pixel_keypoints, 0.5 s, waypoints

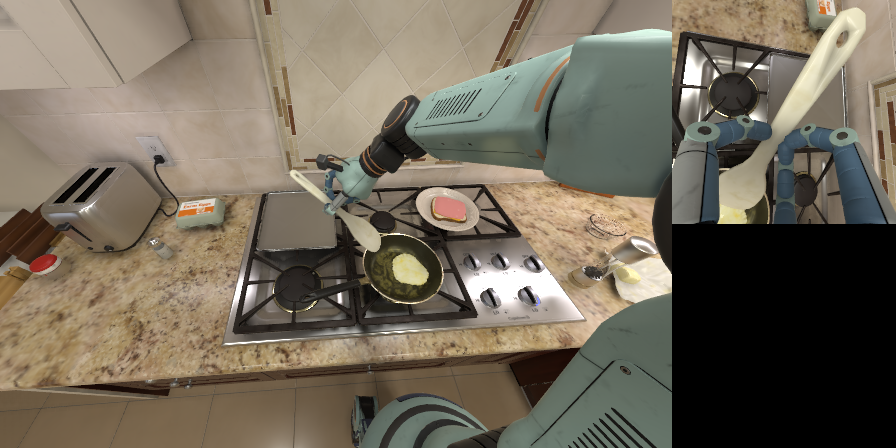R -14 -54 550, -54 40 74, 35 -69 63, 10, tips 0 -23 133, 5 6 132, -5 6 133. Base. Head 5 50. Camera 635, 0 -64 -77

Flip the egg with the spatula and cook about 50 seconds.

R524425500492471504495461496t500520488i480485478m521485477 B500500500 E499500
